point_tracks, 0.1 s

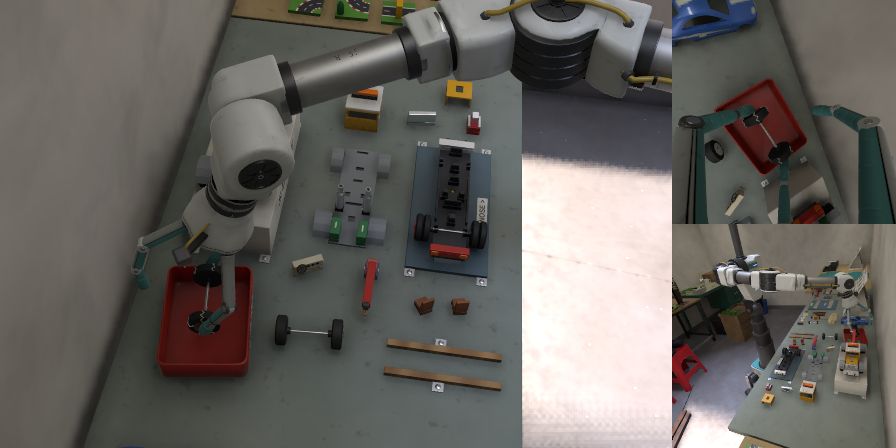R -197 88 1093, -37 58 72, -48 -79 39, 101, tips 0 -57 200, 47 27 200, -50 30 200. Camera 1016, 3 -61 -79
0: (209.6, 238.5, 1.006)
1: (204.8, 328.2, 1.070)
2: (167.4, 253.2, 1.116)
3: (0.000, -0.057, 0.200)
4: (0.047, 0.027, 0.200)
5: (-0.050, 0.030, 0.200)

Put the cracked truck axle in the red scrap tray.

0: (210.7, 252.7, 1.028)
1: (205.5, 339.2, 1.092)
2: (169.4, 266.4, 1.138)
5: (-0.049, 0.029, 0.200)
